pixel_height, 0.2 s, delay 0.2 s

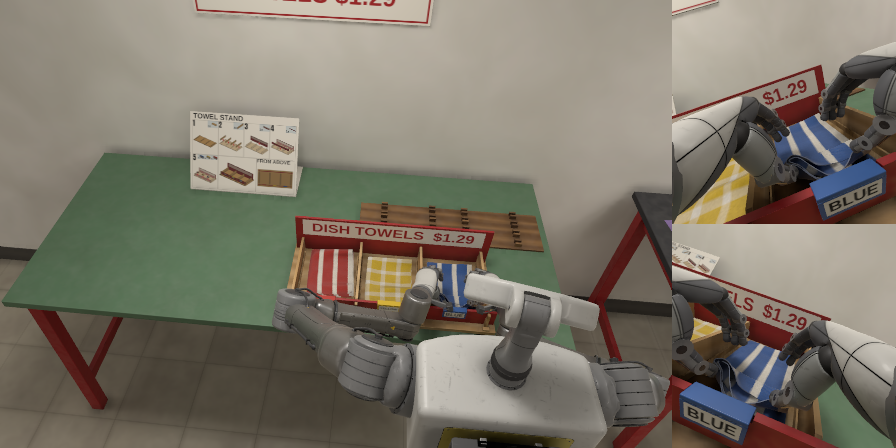R 436 1289 1032, -32 86 40, 9 -39 92, 50, tips 13 17 134, 24 84 135, 7 84 135, -12 84 131. L 338 1290 1041, 39 86 33, -8 39 -92, 50, tips 13 -18 134, 25 -84 135, 7 -83 135, -11 -84 131. Base. Camera 1363, 1 70 72, 100 -1 0

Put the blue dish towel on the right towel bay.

R469290076500499500501t499499499i500500500m499500500r500500500 L437288075501501501499t500500500i500500500m500500499r500500500 B500500500
